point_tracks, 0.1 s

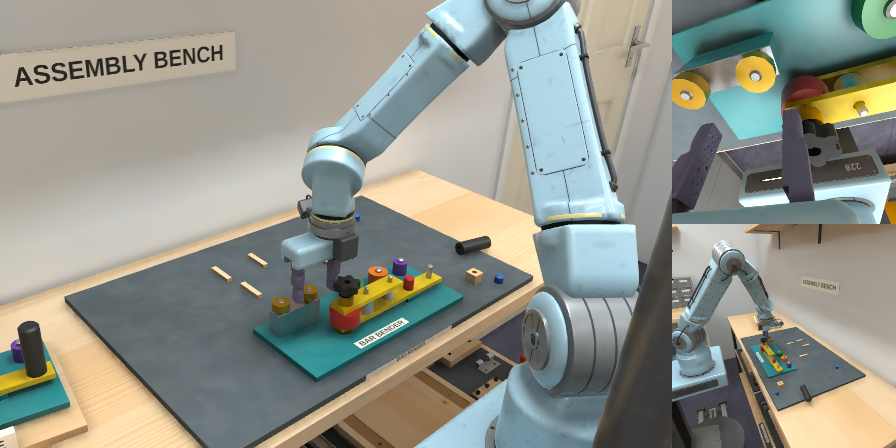R -10 88 984, -5 89 44, 78 -25 58, 52. Base. Camera 622, 5 -89 -44
0: (331.9, 209.8, 0.931)
1: (309.2, 288.5, 0.963)
2: (346.4, 274.3, 1.005)
base: (0.000, 0.000, 0.000)

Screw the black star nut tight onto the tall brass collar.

0: (341.3, 205.9, 0.944)
1: (320.0, 284.6, 0.974)
2: (353.4, 268.9, 1.021)
